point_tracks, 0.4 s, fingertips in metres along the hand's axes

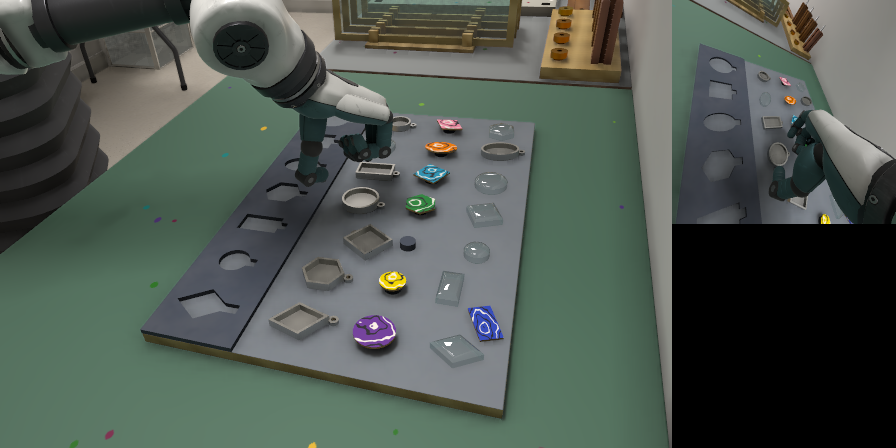R 11 -56 636, 8 81 58, 81 -39 44, 31, tips 16 15 107, 16 79 107, 6 44 75, -10 40 66, -22 39 60. Base. Camera 380, -8 -81 -59
0: (337.2, 68.0, 0.566)
1: (326.6, 180.5, 0.625)
2: (363.4, 164.3, 0.647)
3 thumb: (0.016, 0.015, 0.107)
4 index: (0.016, 0.079, 0.107)
5 middle: (0.006, 0.044, 0.075)
6 ring: (-0.010, 0.040, 0.066)
7 little: (-0.022, 0.039, 0.060)
base: (0.000, 0.000, 0.000)

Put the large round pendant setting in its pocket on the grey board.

0: (351.8, 101.0, 0.586)
1: (339.9, 207.1, 0.645)
2: (375.4, 190.6, 0.667)
3 thumb: (0.015, 0.016, 0.107)
4 index: (0.015, 0.079, 0.107)
6 ring: (-0.010, 0.041, 0.066)
7 little: (-0.021, 0.039, 0.060)
